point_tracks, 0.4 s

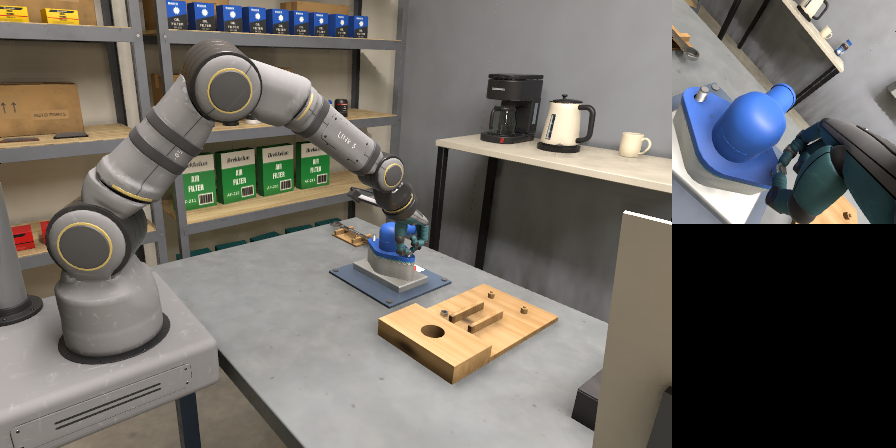R 148 61 931, -2 94 34, 79 -20 58, 3, tips 13 28 90, 16 49 93, 5 37 62. Base. Camera 1266, 2 -94 -34
0: (413.7, 196.0, 0.890)
1: (405.2, 254.9, 0.924)
2: (413.1, 252.3, 0.937)
3: (0.013, 0.028, 0.090)
4: (0.016, 0.049, 0.093)
5: (0.005, 0.037, 0.062)
base: (0.000, 0.000, 0.000)

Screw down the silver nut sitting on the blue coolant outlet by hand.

0: (413.7, 196.2, 0.890)
1: (404.4, 255.4, 0.923)
2: (413.7, 252.3, 0.939)
3: (0.017, 0.025, 0.090)
4: (0.015, 0.053, 0.093)
5: (0.005, 0.037, 0.061)
